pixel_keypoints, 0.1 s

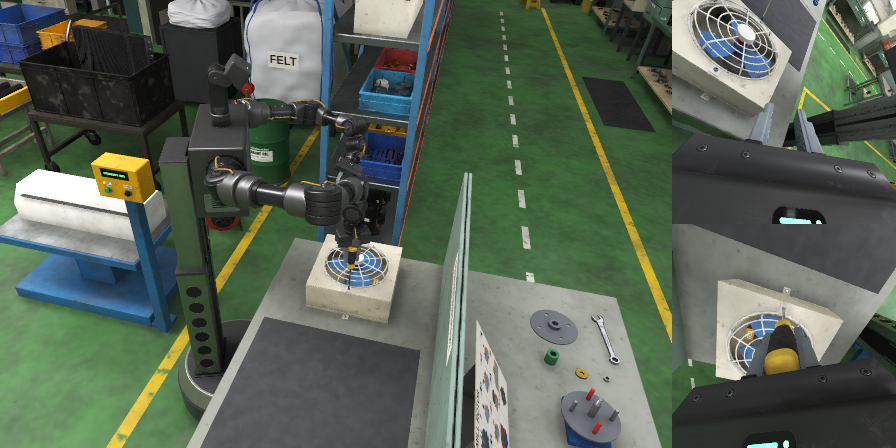R 52 118 1695, -4 80 60, -96 14 -25, 29. L 21 -147 2012, -32 89 -32, -88 -40 -24, 30. Base. Camera 1363, 4 -80 -60

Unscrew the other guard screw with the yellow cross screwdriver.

R516508500517550495511548505 L513408500499442500509449500 B500500500
